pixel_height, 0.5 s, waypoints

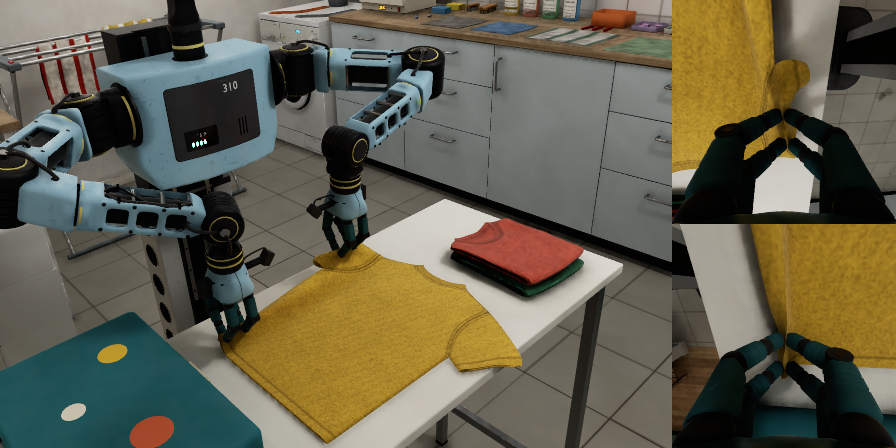R -220 650 870, -6 100 7, 65 9 -75, 0, tips 19 -6 131, 19 8 131, -19 8 132, -19 -7 132. L -21 630 1094, -6 100 6, -65 -8 76, 0, tips 19 7 131, 19 -8 131, -19 -3 131, -19 12 130. Base. Camera 688, -3 47 88, 100 6 0

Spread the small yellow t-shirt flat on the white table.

R236325050508500507500t500532476i500456462m500456461r500546456 L356242080509500507500t500468476i500544461m500541460r500457465 B501500500
